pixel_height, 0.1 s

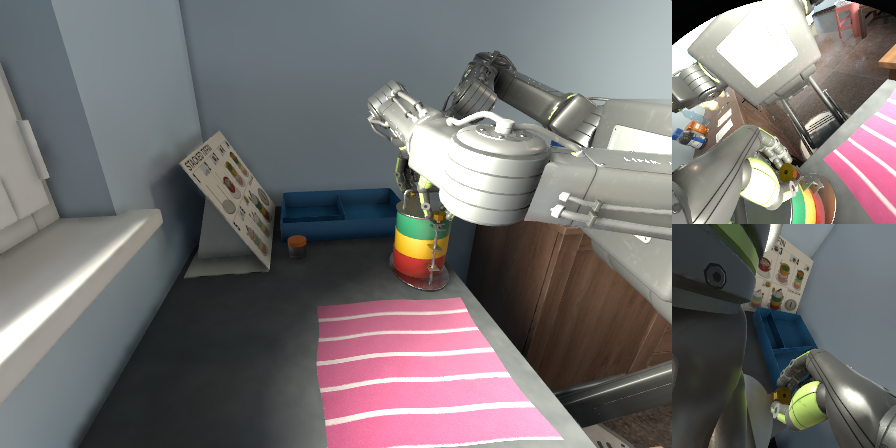R 178 245 741, 0 100 0, -77 0 64, 22, tips 15 29 124, 21 65 125, 3 67 125, -12 60 122, -27 61 109. L 200 244 595, 1 100 0, -100 1 9, 23, tips 16 -26 125, 21 -64 126, 4 -64 126, -13 -58 122, -28 -59 109. Base. Camera 420, 0 41 91, 100 1 0

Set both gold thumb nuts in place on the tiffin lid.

R412187176500500500512t500492500i500507500m500507500r500509500l500509500 L439210177500500500510t500506499i500492499m500493499r500491500l500491500 B500500500
